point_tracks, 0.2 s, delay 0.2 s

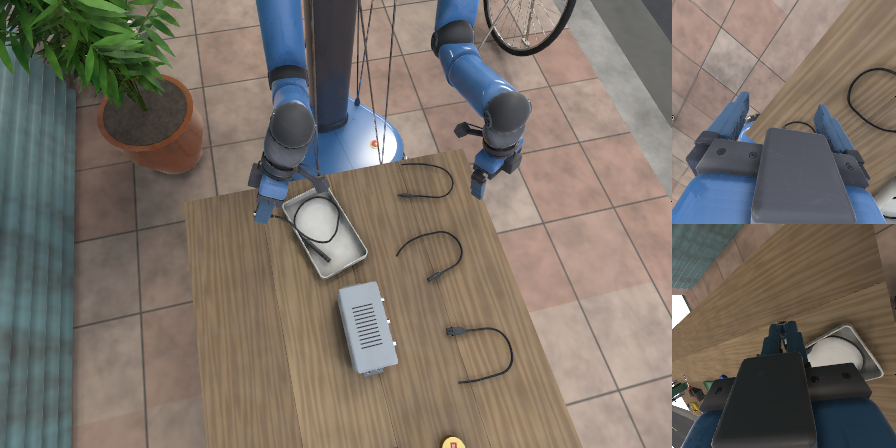R -155 -21 737, -37 65 67, -2 -72 69, 13. L 374 -108 835, 26 44 86, -74 66 -11, 94. Camera 852, 3 -33 -94
0: (276.2, 170.5, 0.657)
1: (260.8, 218.7, 0.725)
2: (262.7, 207.7, 0.748)
10: (498.4, 146.6, 0.732)
11: (474.9, 193.6, 0.829)
12: (507.8, 162.6, 0.841)

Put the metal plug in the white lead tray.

0: (300.9, 175.8, 0.694)
1: (277.7, 215.3, 0.766)
2: (281.9, 210.4, 0.781)
10: (498.4, 146.7, 0.732)
11: (474.9, 193.7, 0.829)
12: (507.8, 162.8, 0.842)
